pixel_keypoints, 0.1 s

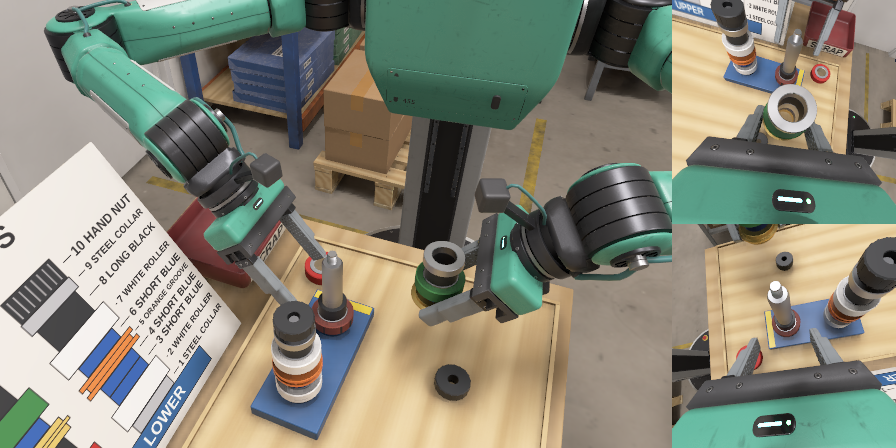R -45 61 679, 58 74 35, -40 63 -66, 74. L 114 77 614, -64 41 65, 28 -67 69, 57. Camera 613, 0 -72 -69

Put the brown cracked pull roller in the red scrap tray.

R407469505486545493448620495 L692541498604568493595634505
